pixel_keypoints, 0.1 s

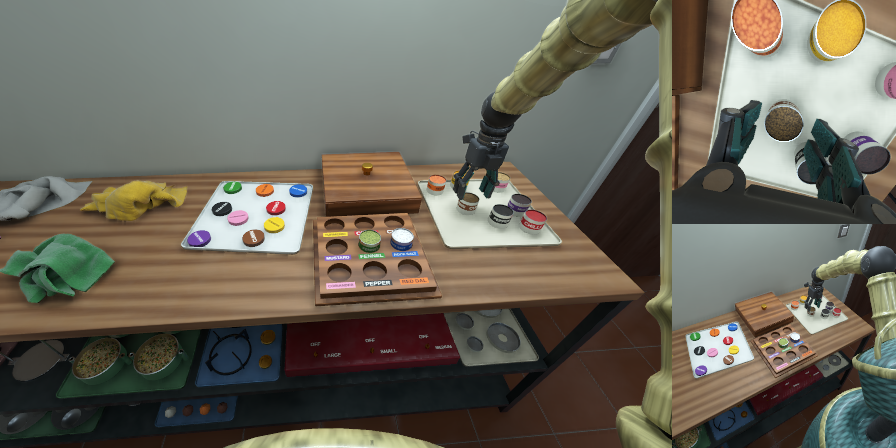R 390 -97 848, 0 75 66, 100 -5 5, 67. Base. Head 1 41. Camera 1382, 0 -75 -66

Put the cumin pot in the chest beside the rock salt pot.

R646399515618456514647454514
